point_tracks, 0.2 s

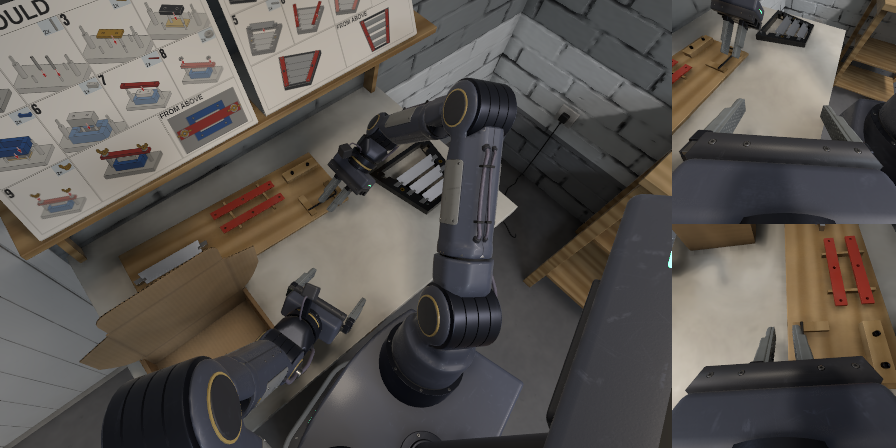R -21 -54 1027, -61 72 34, -63 -70 35, 24. L -1 135 846, 43 -35 83, 85 48 -23, 110. Base. Camera 1755, 4 -48 -88
0: (356.7, 164.8, 0.985)
1: (332.3, 207.5, 1.019)
2: (321.4, 195.6, 1.034)
10: (306.3, 320.2, 0.747)
11: (361.6, 304.7, 0.831)
12: (308.3, 272.2, 0.861)
base: (0.000, 0.000, 0.000)

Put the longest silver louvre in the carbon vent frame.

0: (336.9, 171.8, 0.973)
1: (312.7, 214.7, 1.007)
2: (302.0, 202.5, 1.022)
10: (306.4, 320.3, 0.746)
11: (361.7, 304.7, 0.831)
12: (308.3, 272.3, 0.861)
